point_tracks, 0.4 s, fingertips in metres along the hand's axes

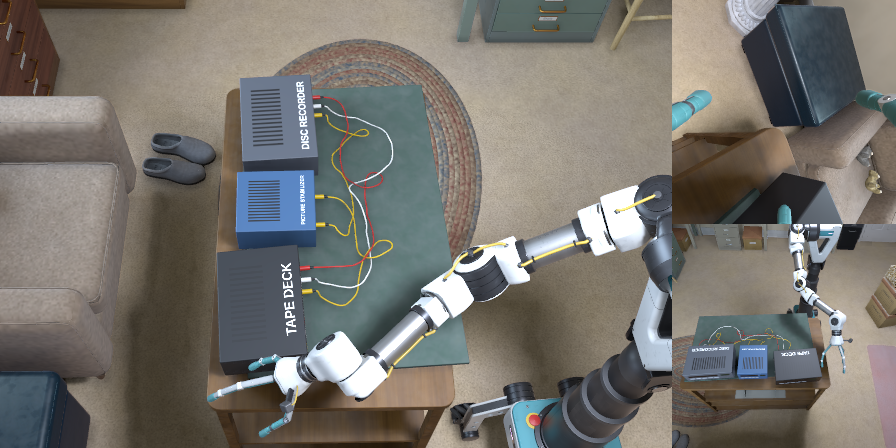R -206 387 1692, -71 43 56, -51 -86 1, 160, tips 0 -87 199, 75 43 200, -75 44 200. Base. Camera 1785, 2 -50 -86
0: (278.3, 381.2, 1.624)
1: (262.8, 433.3, 1.690)
2: (221.4, 363.0, 1.693)
3 thumb: (0.000, -0.087, 0.199)
4 index: (0.075, 0.043, 0.200)
5 middle: (-0.075, 0.044, 0.200)
base: (0.000, 0.000, 0.000)

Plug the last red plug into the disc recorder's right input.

0: (278.6, 384.0, 1.630)
1: (263.2, 436.0, 1.696)
2: (221.9, 365.8, 1.699)
4 index: (0.075, 0.043, 0.199)
5 middle: (-0.075, 0.043, 0.200)
